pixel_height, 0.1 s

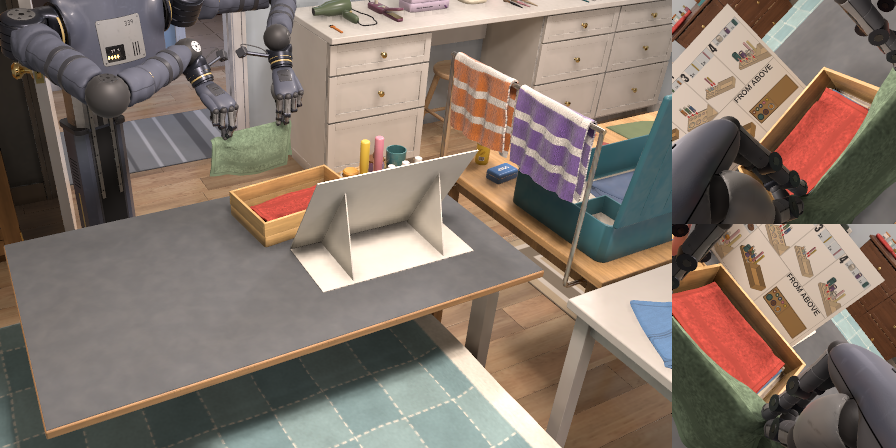R -260 791 1686, 2 100 -4, 79 -4 -61, 0, tips 16 38 125, 25 48 125, 6 51 126, -10 43 56, -22 42 51. L -121 793 1781, 2 100 -4, -28 4 96, 0, tips 15 -37 125, 26 -48 125, 6 -49 125, -10 -43 56, -22 -42 51. Base. Camera 1004, 2 53 85, 100 -3 0

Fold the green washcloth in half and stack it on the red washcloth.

R234133202500500499500t504535483i494484492m499484491r499499500l501499501 L289120201500500499500t503468485i492515493m498513492r500500500l500500500 B500500500
